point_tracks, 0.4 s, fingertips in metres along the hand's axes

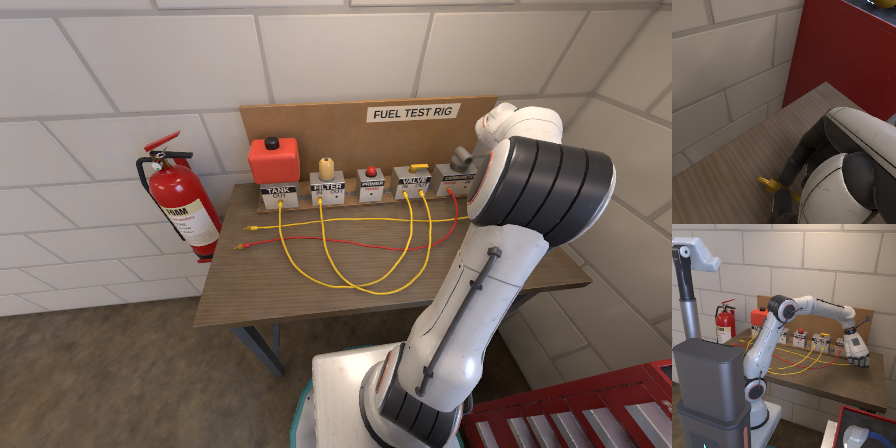R 529 -63 751, 16 33 93, 55 75 -36, 0, tips 24 52 155, 26 78 157, 9 62 97, -14 59 86, -30 57 78. Base. Camera 1408, 0 -68 -73
0: (519.0, 185.9, 0.639)
1: (495.0, 201.5, 0.754)
2: (500.0, 205.9, 0.747)
3 thumb: (0.024, 0.052, 0.155)
4 index: (0.026, 0.078, 0.157)
5 middle: (0.009, 0.062, 0.097)
6 ring: (-0.014, 0.059, 0.086)
7 little: (-0.030, 0.057, 0.078)
base: (0.000, 0.000, 0.000)

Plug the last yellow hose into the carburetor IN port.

0: (526.7, 183.1, 0.606)
1: (493.9, 198.4, 0.723)
2: (500.1, 201.8, 0.719)
3 thumb: (0.026, 0.068, 0.146)
4 index: (0.029, 0.063, 0.148)
5 middle: (0.009, 0.062, 0.096)
6 ring: (-0.014, 0.059, 0.085)
7 little: (-0.030, 0.058, 0.077)
